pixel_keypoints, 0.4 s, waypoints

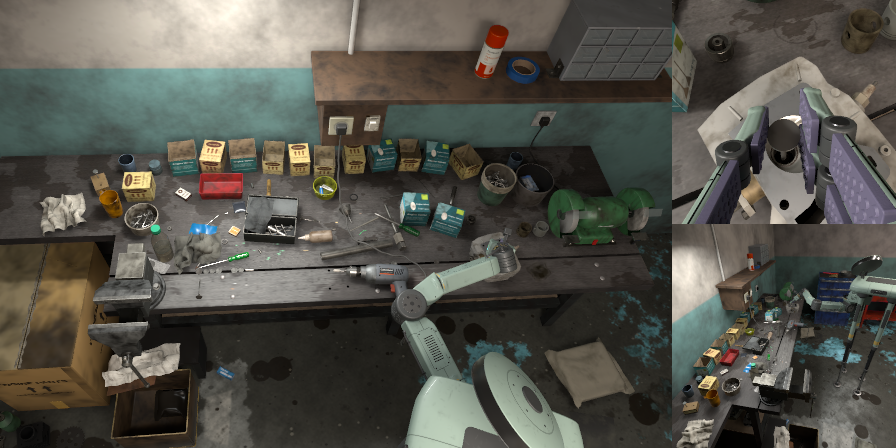R 586 72 1954, 19 -18 96, 94 30 -13, 21. Base. Camera 1757, 7 -56 -83

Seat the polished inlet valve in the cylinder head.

R661542505654528504662532505 B500500500
